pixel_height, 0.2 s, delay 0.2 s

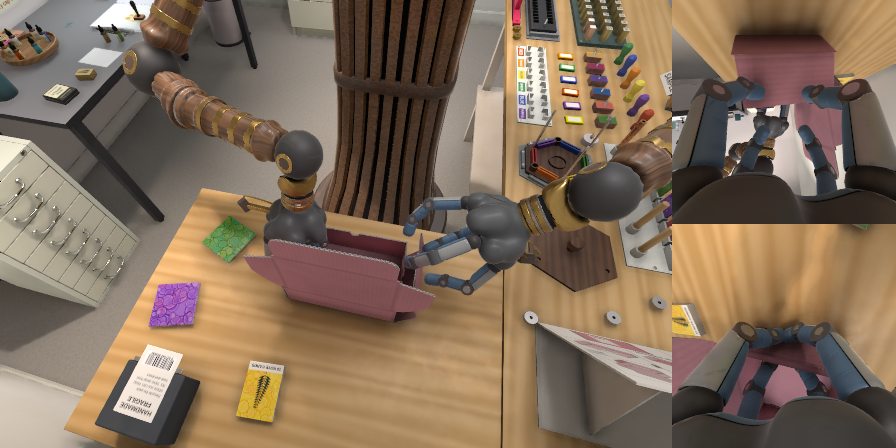R -131 695 325, -16 95 -28, 83 28 48, 10, tips 0 -10 175, 9 -1 173, -5 19 169, -14 8 172. L 130 576 287, -77 63 0, 37 46 -81, 75, tips 0 47 179, 50 1 179, 0 -47 179, -47 0 179. Base. Camera 728, -5 85 53, 100 5 0

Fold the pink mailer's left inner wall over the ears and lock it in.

R293265030501500500490t500524481i469497476m507484490r529491476 L468269135499500491500i498500500m500500500r500500500 B500500500
